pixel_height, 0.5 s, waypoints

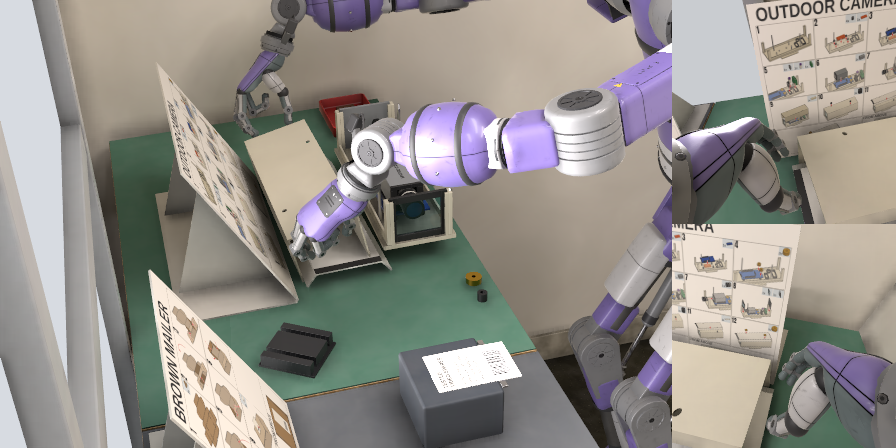R -181 906 1811, 27 89 -37, -96 24 -13, 52, tips 15 13 124, 24 80 125, 7 81 125, -10 41 66. L -71 905 1400, 5 89 45, 89 -24 38, 52, tips 15 -13 124, 24 -80 125, 6 -81 125, -10 -40 67. Base. Camera 959, -3 53 85, 100 6 0

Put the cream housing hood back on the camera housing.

R273128053500499501501t500500500i500500500r500500499 L324231054500500500500t500500500i500500500m500500500r500500500 B500500500
